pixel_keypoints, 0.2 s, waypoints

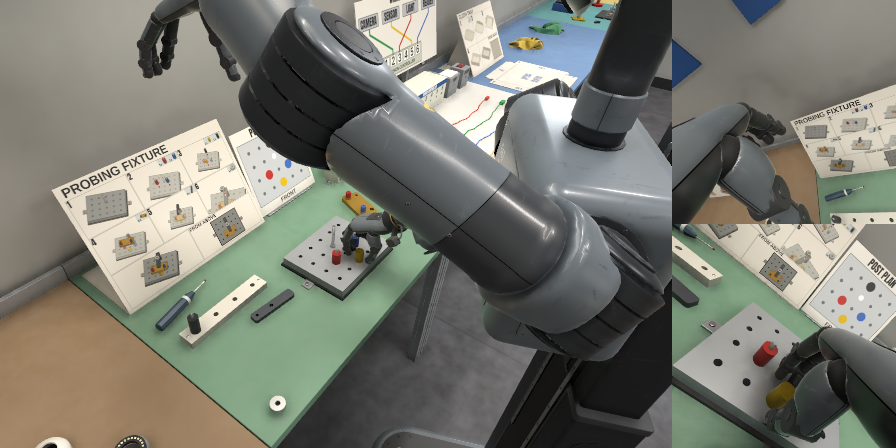R 57 72 1087, -12 76 64, -81 -45 38, 35, tips 16 21 124, 26 72 125, 6 72 124, -13 41 66. L -213 -238 681, -4 78 63, 97 17 -15, 96, tips 17 13 122, 29 -106 123, 6 -107 125, -18 -107 121. Base. Camera 783, 4 -78 -63

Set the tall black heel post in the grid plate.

R530478489533544489512526491t500500500i500502499m500501500r500500500 L347140500 B500500500
